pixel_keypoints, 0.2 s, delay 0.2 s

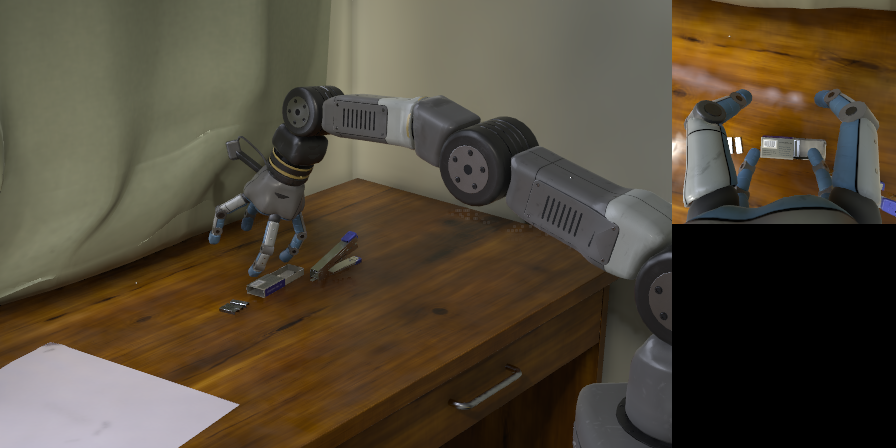R -118 30 1561, -40 77 50, 90 24 36, 90, tips 0 -52 123, 50 0 123, 0 52 124, -52 0 123. Camera 631, -1 -94 -35

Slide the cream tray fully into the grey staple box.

R430438472365532475434554473t500505500i494500500m500493500r507500500
